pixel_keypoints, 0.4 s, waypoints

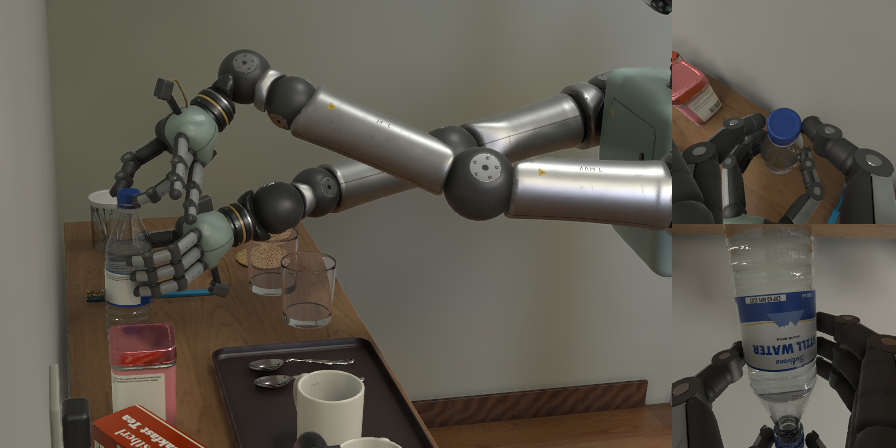R -276 57 1515, -82 34 -46, 56 30 -77, 52, tips 0 -38 144, 23 31 146, 0 32 146, -23 31 146. L -270 -43 1484, -61 70 -37, -70 -26 67, 31, tips 0 25 145, 23 -102 129, 0 -24 147, -23 -100 131. Camera 700, 3 -94 -35

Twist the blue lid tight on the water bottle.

R373515500288550496306571504t500521495i500489497m500489498r500489498 L358361497291447495303455504t500474490i500505505m500539481r500503502
